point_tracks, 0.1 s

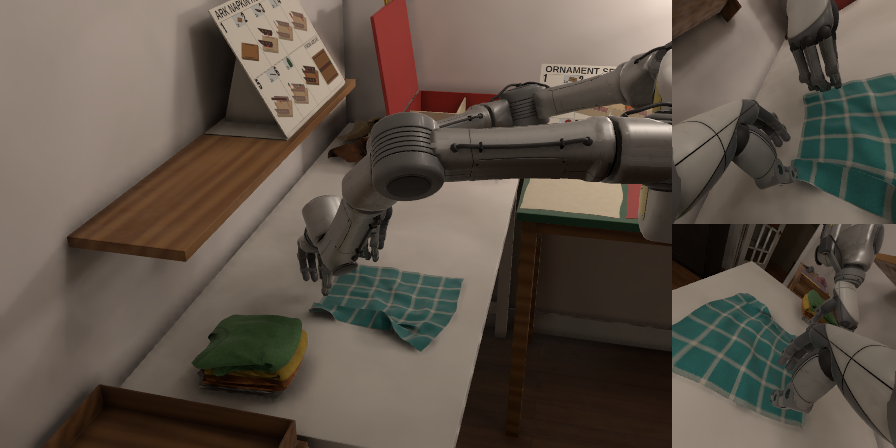R 90 56 1707, 2 91 42, -40 39 -83, 40, tips 14 23 134, 25 79 135, 7 79 135, -11 80 131. L -28 119 1593, 3 88 48, 29 45 -84, 40, tips 14 -23 134, 25 -79 135, 7 -79 135, -11 -80 132. Base. Camera 888, -4 -89 -45
0: (375.8, 198.5, 1.657)
1: (380.3, 242.5, 1.732)
2: (370.6, 253.8, 1.682)
3: (0.014, 0.023, 0.134)
4: (0.025, 0.079, 0.135)
5: (0.007, 0.079, 0.135)
6: (-0.011, 0.080, 0.131)
10: (319.5, 229.9, 1.536)
11: (325.6, 287.9, 1.568)
12: (317.7, 272.9, 1.619)
13: (0.014, -0.023, 0.134)
14: (0.025, -0.079, 0.135)
15: (0.007, -0.079, 0.135)
16: (-0.011, -0.080, 0.132)
base: (0.000, 0.000, 0.000)

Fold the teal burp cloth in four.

0: (388.1, 202.4, 1.637)
1: (392.5, 246.6, 1.712)
2: (383.5, 258.4, 1.662)
10: (321.2, 228.5, 1.544)
11: (326.1, 286.4, 1.575)
12: (321.1, 271.0, 1.627)
13: (0.014, -0.022, 0.134)
15: (0.007, -0.079, 0.136)
16: (-0.011, -0.081, 0.131)
